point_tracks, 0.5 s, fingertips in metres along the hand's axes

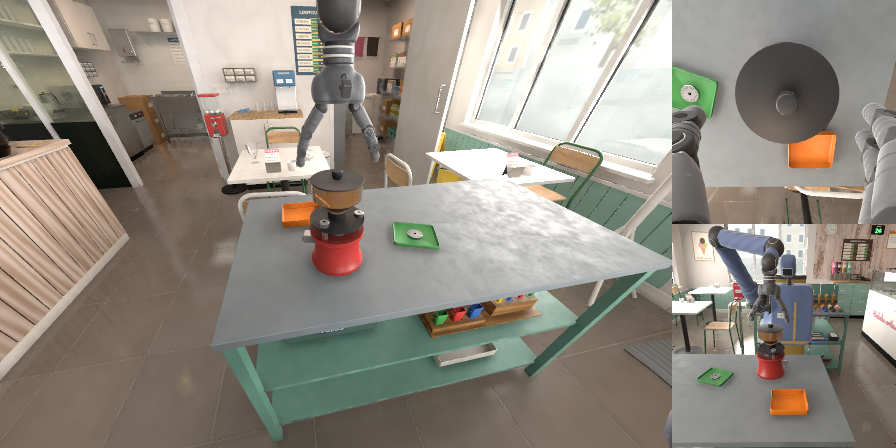R 5 -166 539, 0 82 57, -99 7 -10, 152, tips 0 -92 177, 15 90 178, -15 90 178. Camera 1336, 0 -82 -57
0: (337.3, 97.2, 0.471)
1: (372.0, 152.7, 0.548)
2: (301.0, 155.5, 0.531)
3 thumb: (0.000, -0.092, 0.177)
4 index: (0.015, 0.090, 0.178)
5 middle: (-0.015, 0.090, 0.178)

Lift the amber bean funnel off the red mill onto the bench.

0: (337.2, 114.6, 0.481)
1: (371.3, 166.7, 0.558)
2: (301.6, 170.0, 0.541)
